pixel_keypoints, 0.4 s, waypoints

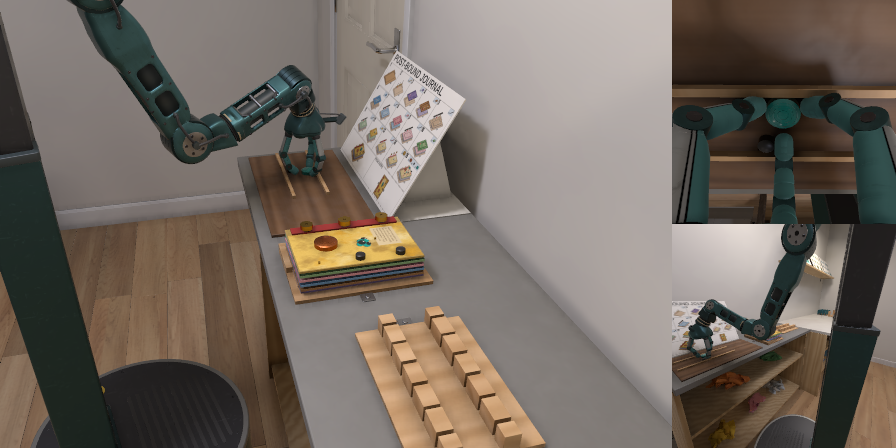R -75 -141 1484, 0 87 49, -27 47 -84, 36, tips 0 -27 152, 22 13 152, -23 13 152. Base. Camera 630, 0 -87 -49

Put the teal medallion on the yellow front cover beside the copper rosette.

R468347500473409498467421503t500503499i496498499m504498499 B500500500
